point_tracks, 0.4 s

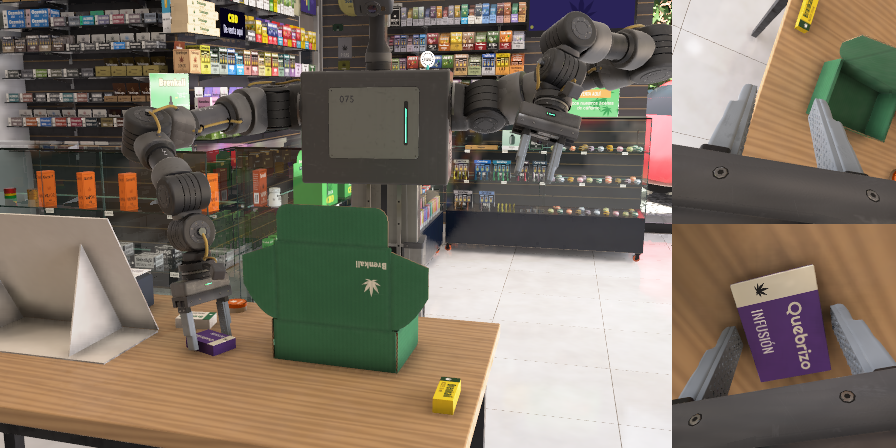R -245 222 1414, 16 99 5, -64 15 -76, 74. L 357 -94 1308, -30 92 -26, -95 -28 12, 45. Base. Camera 494, -1 -98 -18
0: (198.2, 276.5, 1.408)
1: (227.0, 330.8, 1.450)
2: (189.9, 343.6, 1.378)
10: (548.2, 112.6, 1.340)
11: (515.5, 166.0, 1.312)
12: (550.9, 175.9, 1.305)
base: (0.000, 0.000, 0.000)

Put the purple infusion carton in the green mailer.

0: (198.3, 276.7, 1.408)
1: (223.2, 332.3, 1.442)
2: (194.3, 342.3, 1.386)
10: (548.5, 112.7, 1.340)
11: (515.8, 166.2, 1.312)
12: (551.2, 176.0, 1.304)
